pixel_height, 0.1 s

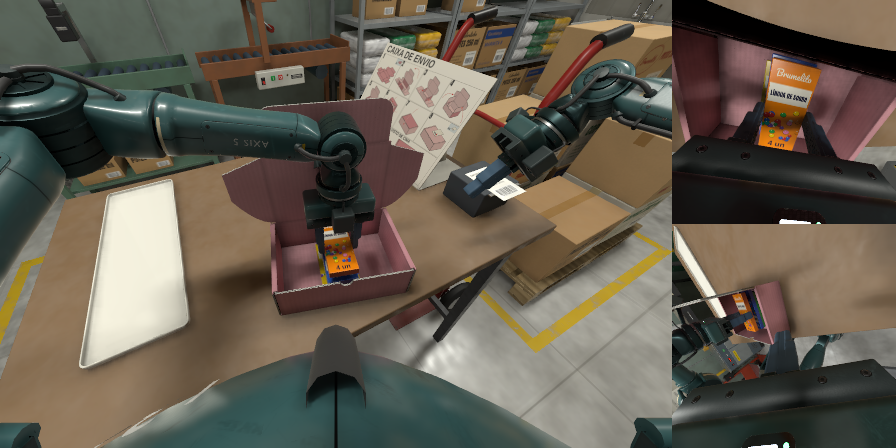R 249 289 368, -63 76 -12, 75 64 15, 0. L 3 375 313, -1 100 0, 98 1 19, 53. Base. Head 0 46. Camera 449, 0 72 70, 100 0 0

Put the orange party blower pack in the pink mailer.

R472189160500500500501 L336246063500500500516 B500500500
